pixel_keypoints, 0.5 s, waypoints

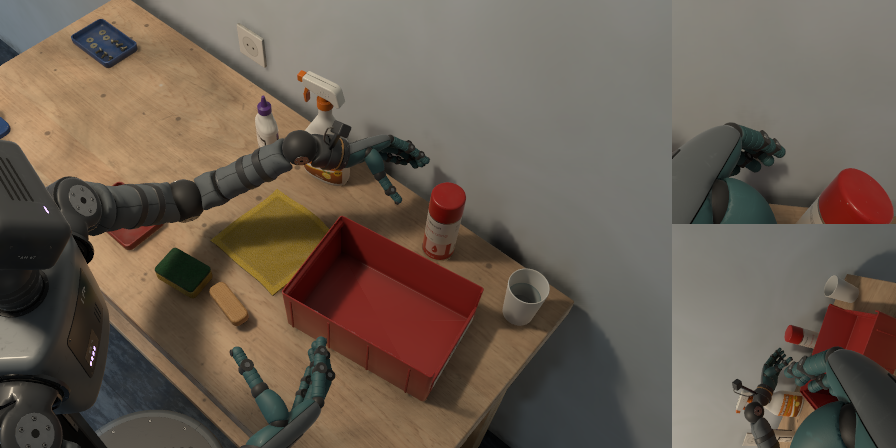R -72 166 940, -26 -86 44, 87 -1 49, 96, tips 15 -12 123, 21 106 124, 4 106 125, -13 107 122, -28 104 102. L 138 -87 1366, 74 65 17, -51 70 -50, 92, tips 15 7 124, 21 -101 125, 4 -100 125, -12 -101 122, -28 -101 104. Camera 1227, 0 -58 -82

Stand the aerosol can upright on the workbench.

R467825500404696500484683500 L558415507592506510615452505t500493500i500507500m500507500r500507500l500504502
